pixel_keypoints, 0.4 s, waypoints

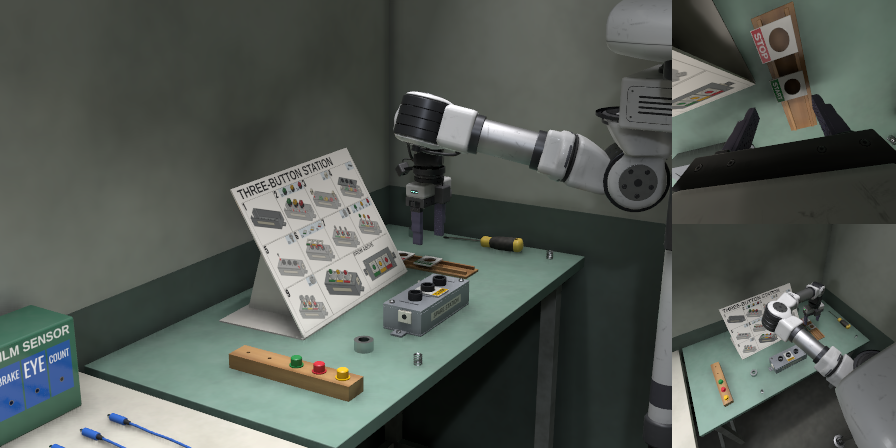R 202 23 2051, 2 96 26, 62 -22 75, 74. Camera 675, -1 -96 -28

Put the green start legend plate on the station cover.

R591456510580544510600527511
